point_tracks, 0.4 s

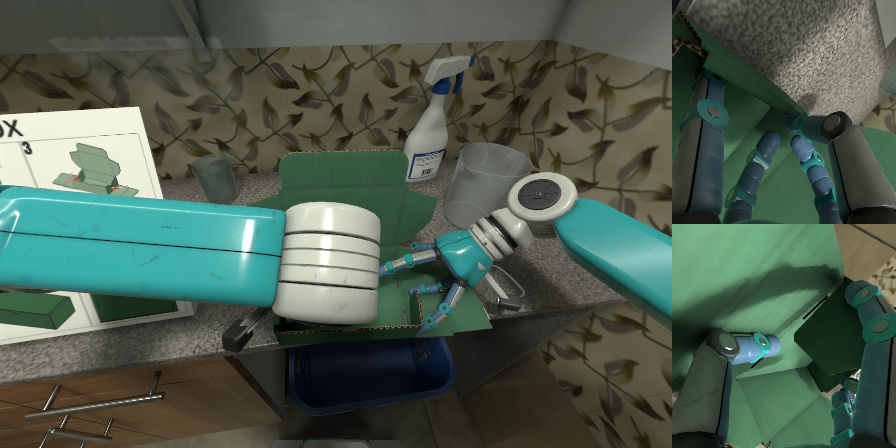R 118 105 410, -70 60 39, -70 -48 -52, 72, tips 0 -13 121, 64 0 125, 0 73 124, -63 0 123. L -66 73 369, -28 22 93, -96 -6 -28, 10, tips 0 11 123, 65 0 128, 0 -13 123, -17 0 123. Base. Head 0 45. Camera 384, 0 -71 -71
0: (475.7, 246.1, 0.363)
1: (422.6, 296.8, 0.434)
2: (391.2, 277.0, 0.386)
3: (0.000, -0.013, 0.121)
4: (0.064, 0.000, 0.125)
5: (0.000, 0.073, 0.124)
6: (-0.063, 0.000, 0.123)
10: (304.1, 269.1, 0.257)
11: (279.6, 272.8, 0.365)
12: (300.5, 272.8, 0.373)
13: (0.000, 0.011, 0.123)
14: (0.065, 0.000, 0.128)
15: (0.000, -0.013, 0.123)
16: (-0.017, 0.000, 0.123)
base: (0.000, 0.000, 0.000)
head: (0.001, 0.784)

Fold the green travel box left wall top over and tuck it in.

0: (475.3, 248.0, 0.366)
1: (424.6, 299.4, 0.440)
2: (389.3, 277.3, 0.386)
3: (0.000, -0.023, 0.124)
5: (0.000, 0.073, 0.123)
6: (-0.063, 0.000, 0.124)
10: (304.6, 272.2, 0.262)
11: (281.1, 275.1, 0.370)
12: (300.5, 275.1, 0.378)
13: (0.000, 0.009, 0.124)
14: (0.066, 0.000, 0.127)
16: (-0.016, 0.000, 0.123)
